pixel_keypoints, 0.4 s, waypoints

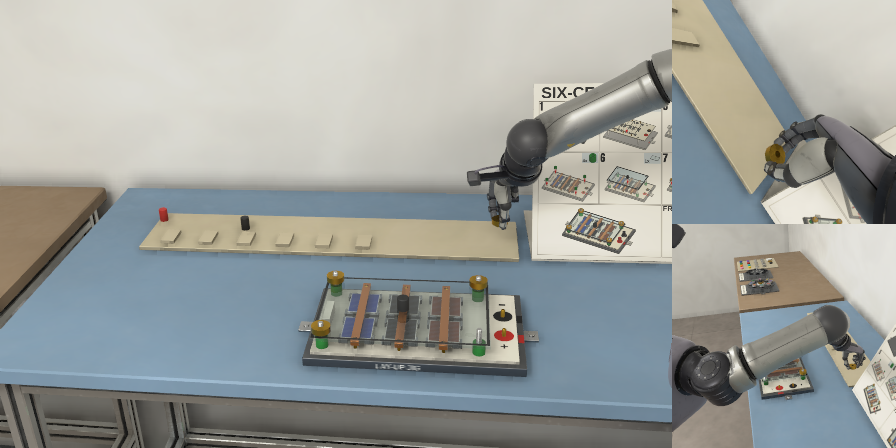R 279 -10 1375, 5 88 47, -6 -46 88, 21, tips 13 23 104, 20 57 105, 5 56 105, -8 35 47. Base. Camera 694, -5 -89 -45

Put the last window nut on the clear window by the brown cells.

R660400411661512418652501410t502510498i499495499m500497499r500500500 B500500500
